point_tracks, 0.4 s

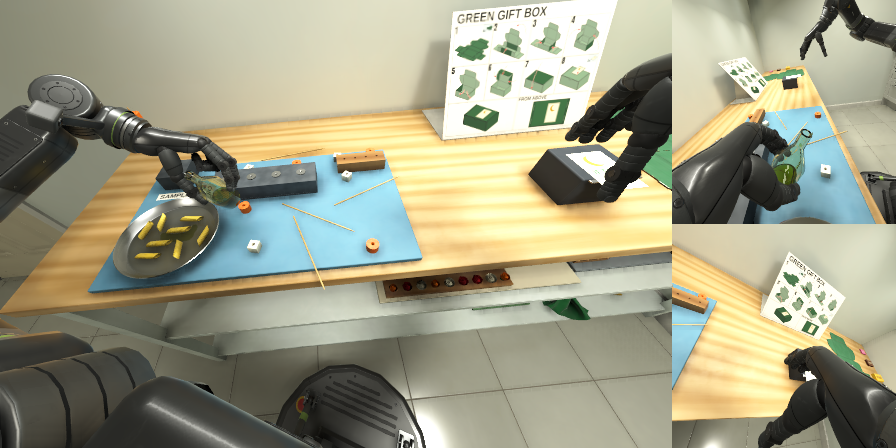R 312 -80 271, 6 62 78, 34 -75 57, 96, tips 15 -12 123, 21 106 124, 4 106 125, -13 107 122, -28 104 102. L -225 -64 422, 41 80 44, -88 48 -6, 41, tips 15 -17 124, 24 -72 125, 6 -74 126, -10 -43 56, -22 -42 51. Base. Head 20 43. Camera 396, -6 -61 -79
0: (721.5, 28.7, 0.177)
1: (610.0, 189.2, 0.238)
2: (579.4, 132.3, 0.304)
3: (0.015, -0.012, 0.123)
4: (0.021, 0.106, 0.124)
5: (0.004, 0.106, 0.125)
6: (-0.013, 0.107, 0.122)
7: (-0.028, 0.104, 0.102)
10: (169.3, 126.0, 0.369)
11: (201.1, 196.7, 0.420)
12: (230.4, 181.6, 0.424)
13: (0.015, -0.017, 0.124)
14: (0.024, -0.072, 0.125)
15: (0.006, -0.074, 0.126)
16: (-0.010, -0.043, 0.056)
17: (-0.022, -0.042, 0.051)
base: (0.000, 0.000, 0.000)
head: (0.349, 0.750)

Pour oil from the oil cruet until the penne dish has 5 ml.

0: (721.5, 28.9, 0.177)
1: (609.8, 189.2, 0.239)
2: (579.3, 132.3, 0.304)
10: (183.6, 134.6, 0.389)
11: (219.2, 199.2, 0.417)
12: (240.5, 185.4, 0.428)
13: (0.016, -0.039, 0.119)
14: (0.023, -0.061, 0.123)
15: (0.006, -0.064, 0.123)
16: (-0.010, -0.044, 0.056)
